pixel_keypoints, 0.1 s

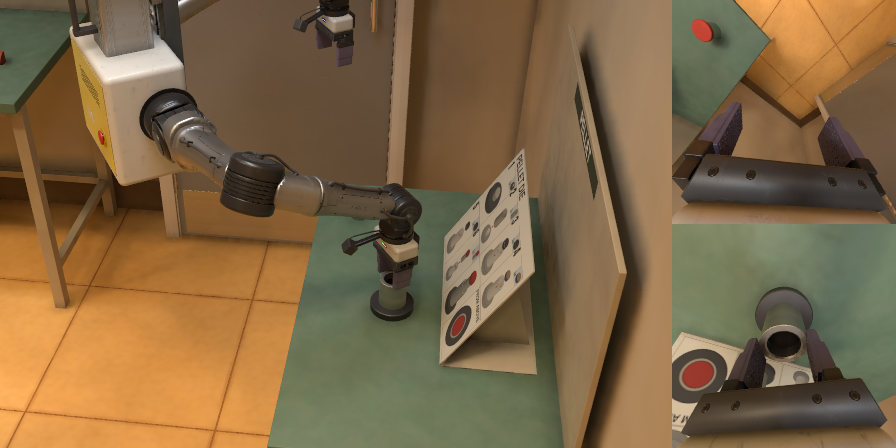R 121 104 1898, -1 80 60, -46 -54 71, 52. L -4 -417 2190, -1 80 60, -46 -54 71, 94. Camera 2168, 1 -80 -60

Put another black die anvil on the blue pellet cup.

R559505500566589498547556502 L498172500
